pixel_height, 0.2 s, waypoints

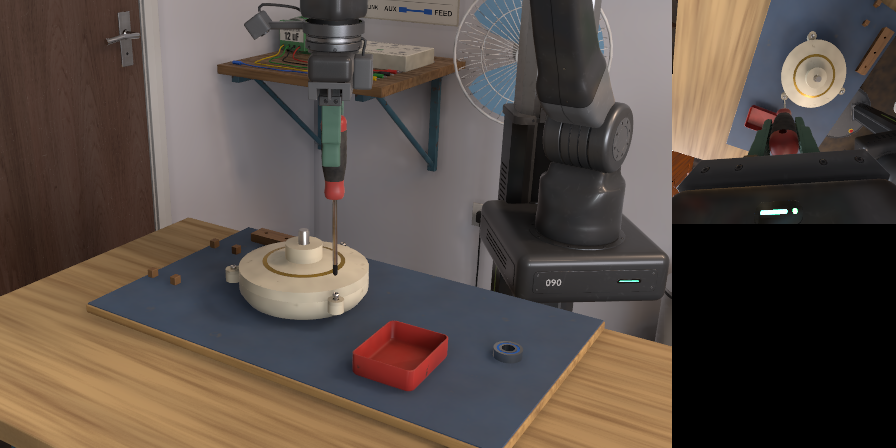R -2 280 970, 0 100 0, 7 0 100, 31. Camera 529, 0 36 93, 100 -1 0

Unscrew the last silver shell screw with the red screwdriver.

R324139261500557500490
